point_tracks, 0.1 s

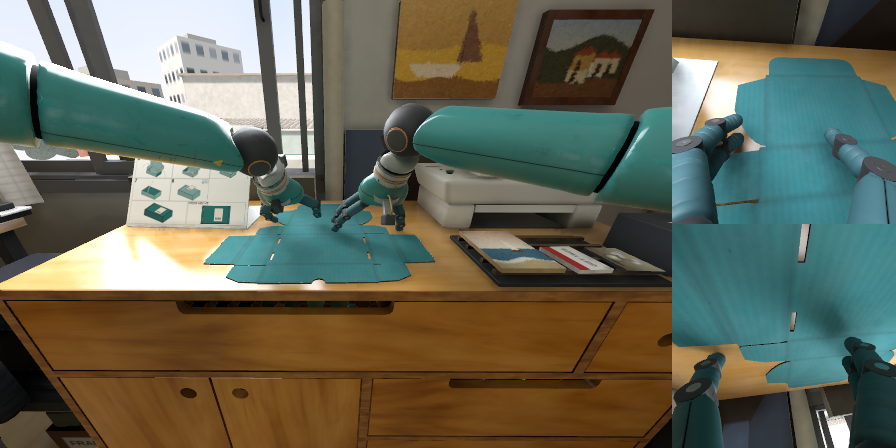R 72 0 521, -14 56 82, -99 -6 -13, 126, tips 0 -75 146, 12 74 147, -12 74 147. L -100 -25 570, 11 36 93, 99 -2 -11, 90, tips 0 54 146, 12 -53 147, -12 -53 147. Base. Head 0 23. Camera 230, 0 -92 -39
0: (383.8, 186.3, 0.423)
1: (398.3, 225.0, 0.531)
2: (335.0, 221.3, 0.512)
3: (0.000, -0.075, 0.146)
4: (0.012, 0.074, 0.147)
5: (-0.012, 0.074, 0.147)
10: (278.0, 188.7, 0.459)
11: (316.5, 212.5, 0.564)
12: (272.8, 213.4, 0.576)
13: (0.000, 0.054, 0.146)
14: (0.012, -0.053, 0.147)
15: (-0.012, -0.053, 0.147)
base: (0.000, 0.000, 0.000)
head: (0.000, 0.401)

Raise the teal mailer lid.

0: (383.3, 186.9, 0.424)
1: (397.8, 225.4, 0.531)
2: (334.5, 221.7, 0.512)
10: (278.2, 191.2, 0.461)
11: (316.6, 214.4, 0.566)
12: (273.0, 215.3, 0.578)
head: (-0.002, 0.398)
